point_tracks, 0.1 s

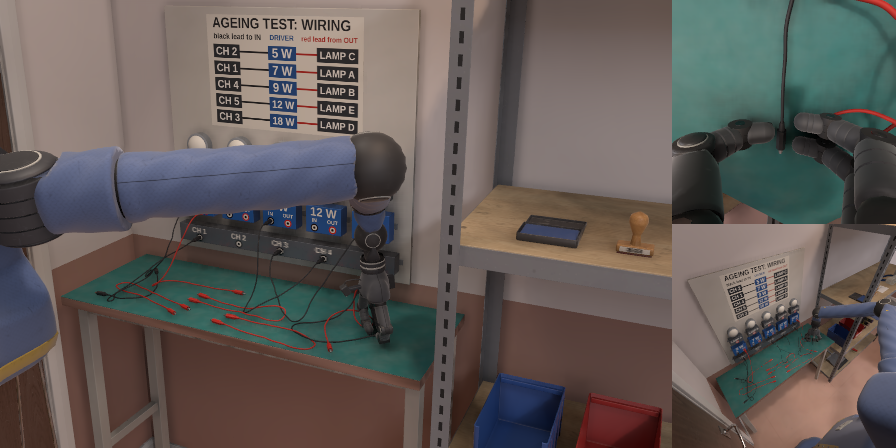R 102 273 1747, 8 94 34, -26 -31 91, 20, tips 0 -22 159, 15 20 159, -15 21 160. Base. Camera 817, 0 -95 -32
0: (373.8, 290.3, 1.706)
1: (379.6, 338.4, 1.729)
2: (374.4, 331.0, 1.765)
3: (0.000, -0.022, 0.159)
4: (0.015, 0.020, 0.159)
5: (-0.015, 0.021, 0.160)
base: (0.000, 0.000, 0.000)

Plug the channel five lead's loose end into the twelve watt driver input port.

0: (373.7, 292.3, 1.706)
1: (379.5, 340.4, 1.729)
2: (374.3, 332.9, 1.765)
3: (0.000, -0.023, 0.159)
4: (0.015, 0.022, 0.160)
5: (-0.015, 0.020, 0.160)
